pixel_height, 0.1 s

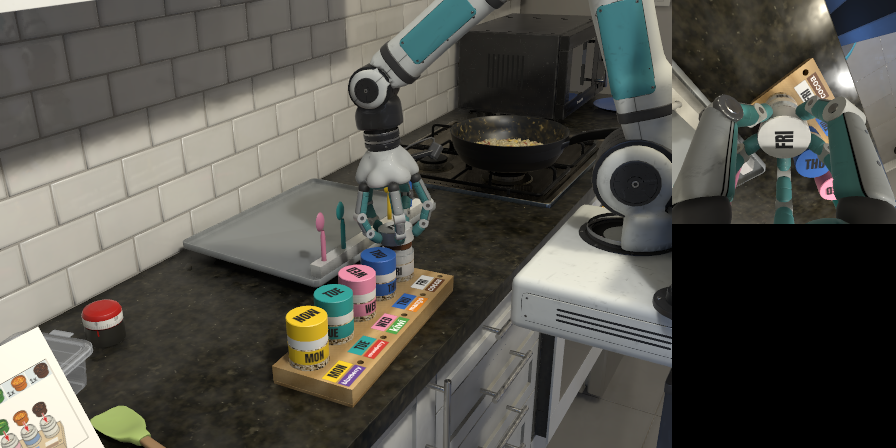R 83 500 1165, 12 99 -5, -48 2 -88, 53, tips 0 -34 146, 33 -11 146, 20 28 146, -20 28 146, -33 -11 146. Base. Camera 616, -2 38 92, 100 4 0

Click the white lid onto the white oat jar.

R395231112500500502485t500512495i484505493m489484492r512486493l515505494
